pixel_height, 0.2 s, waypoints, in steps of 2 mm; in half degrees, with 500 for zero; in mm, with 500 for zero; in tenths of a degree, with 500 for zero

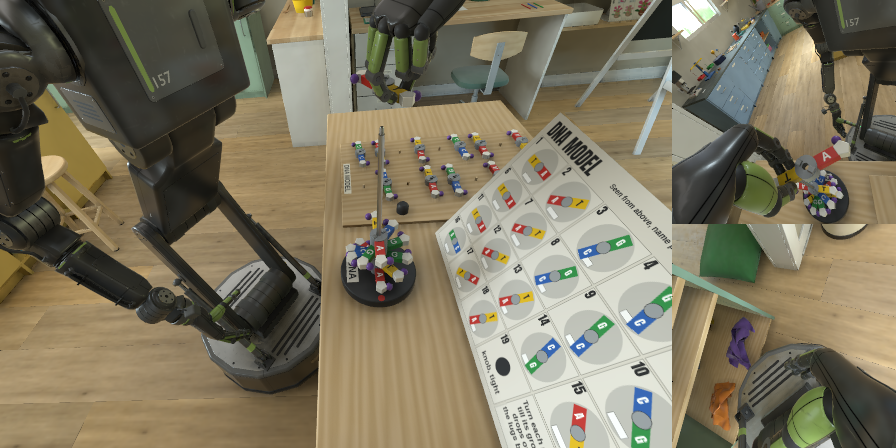R -328 762 420, 54 48 69, 12 77 -63, 96, tips 15 -12 123, 21 106 124, 4 106 125, -13 107 122, -28 104 102. L 64 162 394, -4 100 8, 86 0 52, 11, tips 14 -34 124, 24 -60 125, 7 -60 125, -10 -43 56, -22 -42 51. Base. Camera 1307, -6 71 70, 100 8 0

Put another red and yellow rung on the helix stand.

R240312273500500500500 L394100574499494499489t502482494i499510496m499509496r500500500l501501501 B500500500
